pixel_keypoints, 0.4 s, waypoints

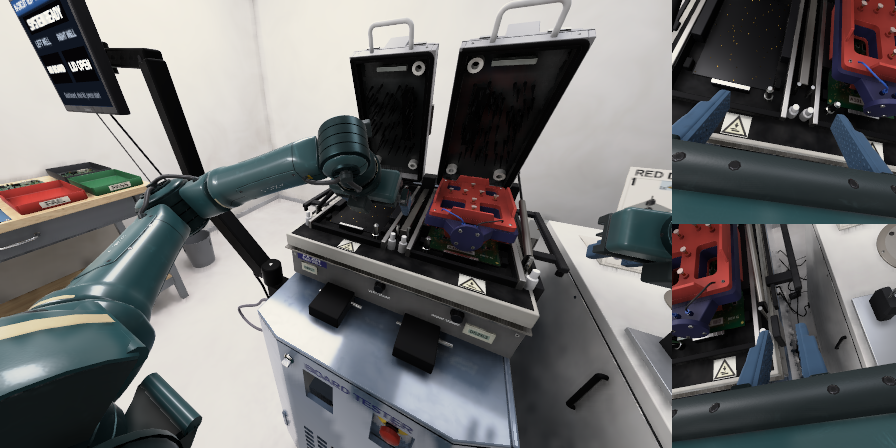R 394 44 317, 37 24 90, 87 24 -43, 26. L 85 -44 467, 36 24 90, 88 23 -42, 110. Base. Head 29 29. Camera 444, 0 -87 -49

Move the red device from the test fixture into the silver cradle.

R802475730 L552418590580460592541450550 B500500500
